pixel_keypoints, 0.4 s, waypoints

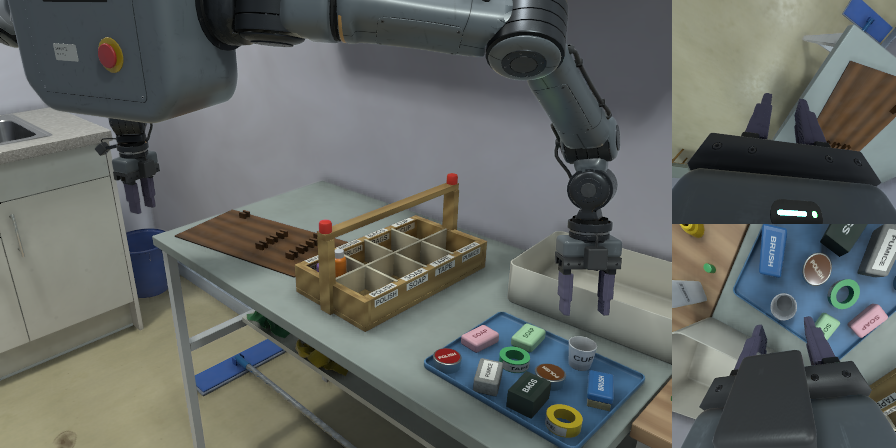R 430 143 1032, 2 98 20, -100 1 5, 55. L -459 -45 1414, 3 92 40, 51 -35 79, 34. Base. Camera 666, -3 -92 -40

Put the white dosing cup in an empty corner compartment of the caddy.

R749527503 L299402502316469502298480502 B500500500
